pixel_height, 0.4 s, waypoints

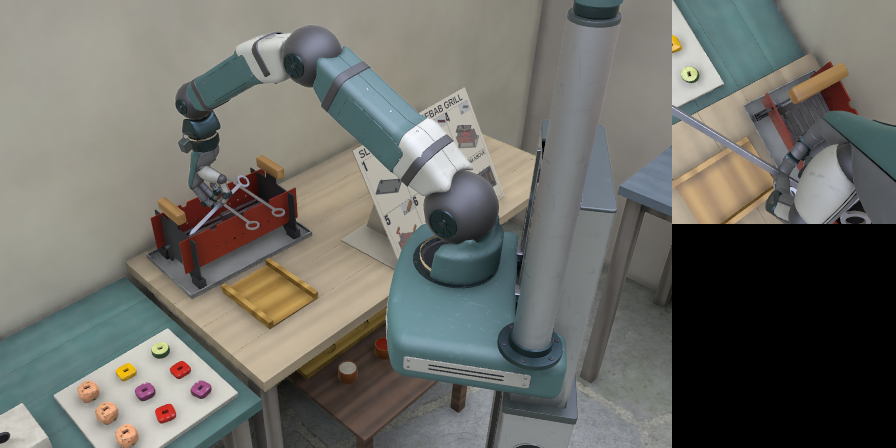R -258 839 1227, 58 74 -35, -64 67 36, 0, tips 18 37 106, 19 51 108, 7 44 66. Base. Camera 1042, -1 59 81, 100 2 0

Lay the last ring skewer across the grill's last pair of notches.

R214198212507565502500t500503499i500497499m500500500 B500500500
